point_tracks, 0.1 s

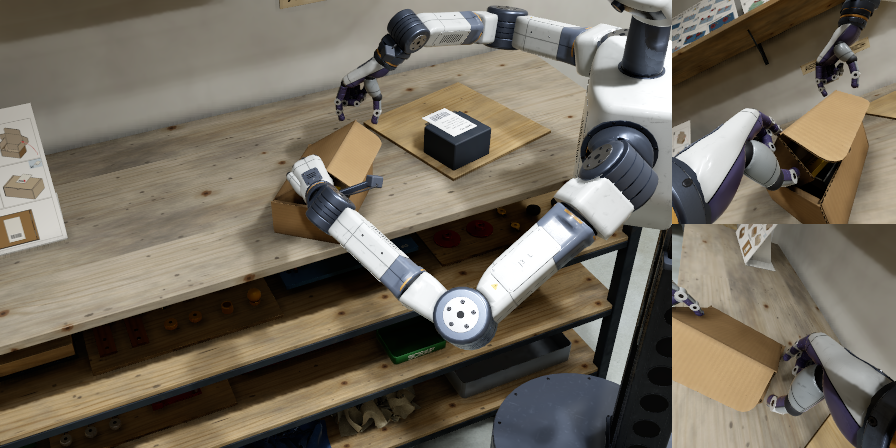R 49 -240 1863, 0 90 43, -95 -13 27, 40, tips 15 9 124, 15 85 125, 6 44 74, -10 40 66, -22 39 59. L -38 -86 1737, 2 19 98, 44 88 -18, 33, tips 14 -14 124, 15 -80 126, 6 -43 71, -10 -40 63, -21 -39 57. Base. Camera 1121, -3 -79 -61
0: (357.7, 62.9, 1.812)
1: (370.0, 117.2, 1.855)
2: (344.1, 114.5, 1.871)
3: (0.015, 0.009, 0.124)
4: (0.015, 0.085, 0.125)
5: (0.006, 0.044, 0.074)
6: (-0.010, 0.040, 0.066)
7: (-0.022, 0.039, 0.059)
10: (314.0, 167.0, 1.620)
11: (322.3, 192.6, 1.733)
12: (311.2, 170.5, 1.742)
13: (0.014, -0.014, 0.124)
14: (0.015, -0.080, 0.126)
15: (0.006, -0.043, 0.071)
16: (-0.010, -0.040, 0.063)
17: (-0.021, -0.039, 0.057)
base: (0.000, 0.000, 0.000)

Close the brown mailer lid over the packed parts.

0: (350.7, 72.4, 1.775)
1: (364.4, 127.2, 1.818)
2: (338.1, 124.6, 1.836)
7: (-0.021, 0.039, 0.059)
10: (313.9, 167.3, 1.620)
11: (322.1, 192.6, 1.733)
12: (311.3, 171.1, 1.742)
13: (0.016, -0.014, 0.124)
14: (0.015, -0.078, 0.125)
15: (0.006, -0.043, 0.072)
16: (-0.010, -0.041, 0.064)
17: (-0.021, -0.039, 0.058)
